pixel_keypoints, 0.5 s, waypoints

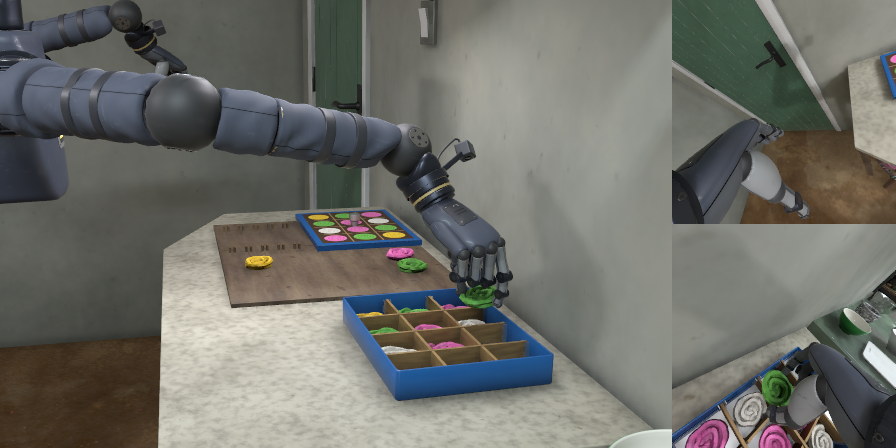R 199 94 1092, 13 93 34, 64 19 -75, 33, tips 15 12 124, 15 75 125, 6 45 63, -11 43 56, -22 41 51. L -390 -293 1893, 0 97 24, -68 18 -71, 96, tips 15 12 123, 21 -106 124, 4 -106 125, -13 -107 122, -28 -104 102. Base. Camera 436, 0 -97 -24

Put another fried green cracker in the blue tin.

R650495473646613470669624479t501513499i501489498m500500500r500500500l501499501 L334239500
